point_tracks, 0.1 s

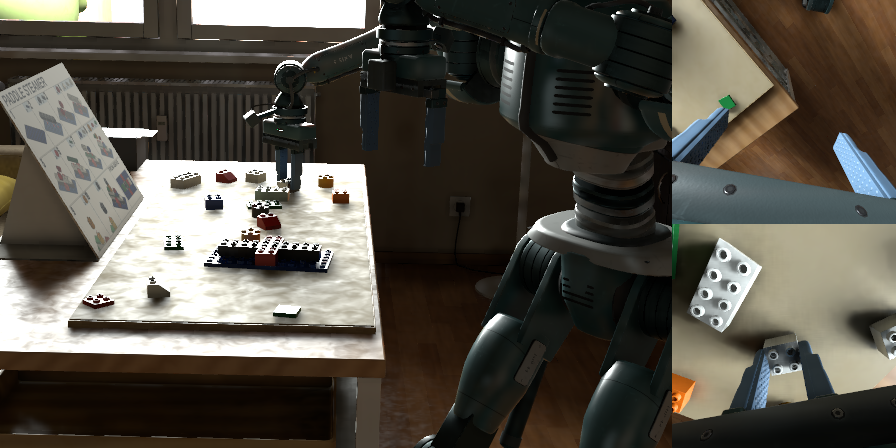R -94 -85 2237, -2 97 26, -69 -20 70, 30. L 81 -95 1416, -2 97 25, 61 21 -77, 110. Base. Camera 520, 2 -97 -25
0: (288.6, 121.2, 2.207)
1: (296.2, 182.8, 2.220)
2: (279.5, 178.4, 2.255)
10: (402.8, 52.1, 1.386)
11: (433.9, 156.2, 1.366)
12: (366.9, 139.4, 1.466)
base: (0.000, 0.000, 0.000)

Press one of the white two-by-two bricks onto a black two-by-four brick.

0: (288.7, 118.4, 2.205)
1: (291.3, 178.8, 2.229)
2: (284.4, 177.0, 2.243)
10: (402.8, 52.0, 1.386)
11: (433.9, 156.2, 1.366)
12: (366.9, 139.4, 1.466)
